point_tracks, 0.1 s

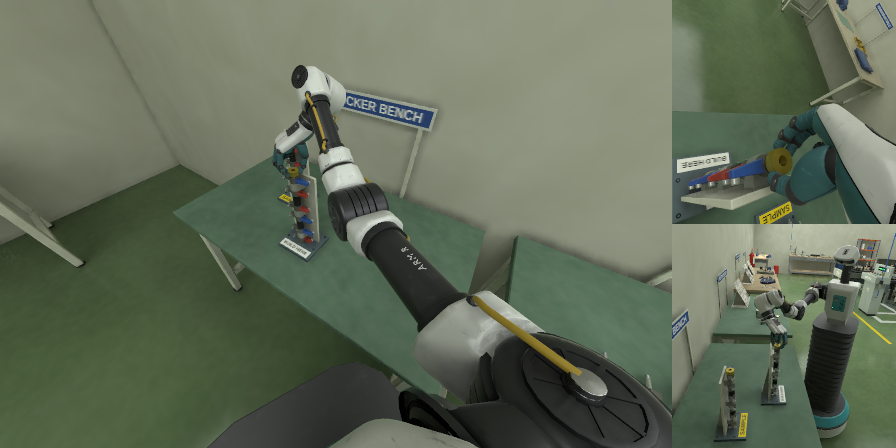R -126 -157 659, -5 62 78, -96 19 -22, 24, tips 15 27 124, 24 65 125, 6 66 125, -10 40 63, -21 40 56. Base. Head -26 44. Camera 702, 2 -70 -72
0: (287.5, 131.2, 0.566)
1: (299.6, 168.6, 0.664)
2: (284.7, 170.7, 0.655)
3: (0.015, 0.027, 0.124)
4: (0.024, 0.065, 0.125)
5: (0.006, 0.066, 0.125)
6: (-0.010, 0.040, 0.063)
7: (-0.021, 0.040, 0.056)
base: (0.000, 0.000, 0.000)
head: (-0.459, 0.762)

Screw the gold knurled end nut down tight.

0: (285.9, 131.0, 0.566)
1: (297.1, 169.6, 0.660)
2: (287.1, 169.7, 0.658)
3: (0.017, 0.047, 0.118)
4: (0.022, 0.055, 0.122)
5: (0.006, 0.056, 0.121)
6: (-0.010, 0.040, 0.060)
7: (-0.021, 0.040, 0.055)
head: (-0.457, 0.762)
